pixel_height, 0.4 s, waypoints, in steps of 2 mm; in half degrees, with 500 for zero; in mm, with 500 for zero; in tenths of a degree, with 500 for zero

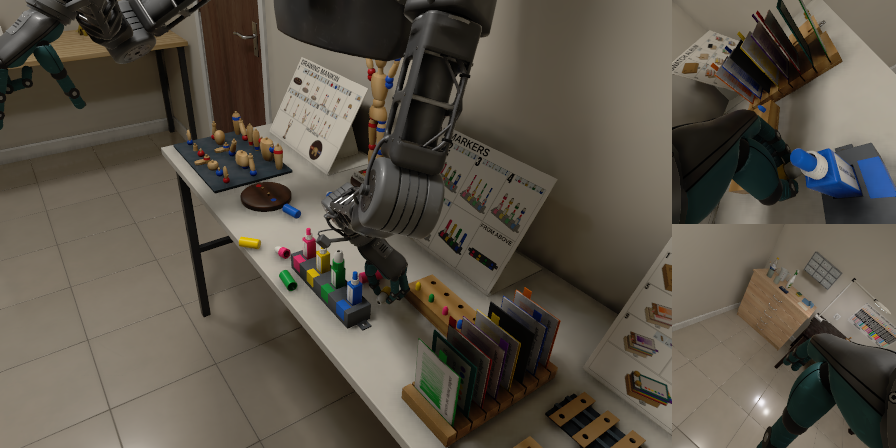R -443 283 742, 0 100 0, -74 0 -67, 96, tips 15 -12 123, 23 106 124, 6 106 125, -10 40 66. L 115 740 863, 9 99 13, -81 0 58, 19, tips 15 -28 124, 24 -60 125, 7 -63 125, -10 -41 63. Base. Camera 1585, 1 54 84, 100 -1 0

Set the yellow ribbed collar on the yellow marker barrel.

R037109651t500500500i499500500m499500500r500500500 L380269448482457507485t501483495i499509497m499509496r500500495 B500500500
